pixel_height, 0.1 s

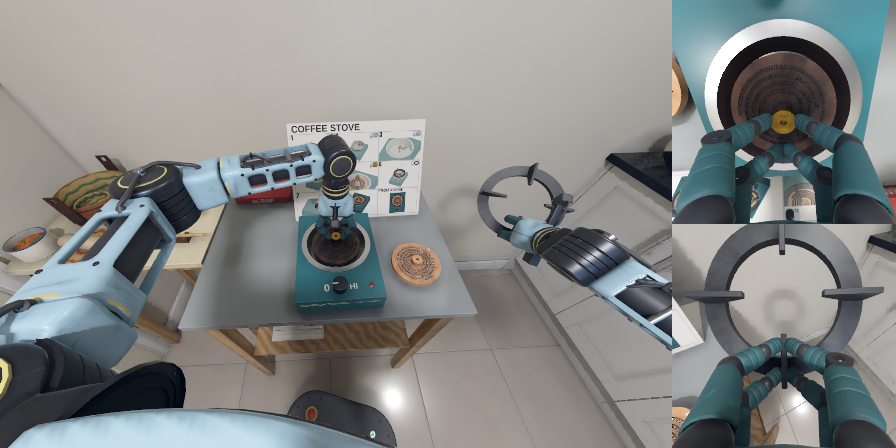R 437 411 353, 32 58 75, 92 0 -39, 0, tips 19 -7 131, 19 7 130, -19 8 130, -19 -7 130. L -1 461 390, 0 100 0, -100 0 3, 19, tips 18 17 131, 19 -18 131, -19 -6 131, -19 5 131. Base. Head 14 48. Camera 560, 0 74 67, 100 0 0

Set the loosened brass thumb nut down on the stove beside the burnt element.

R517227150501500500501t500529481i500456453m500457459r500543460 L331230100500424500486t500493497i500513495m500513493r500487493 B500500500
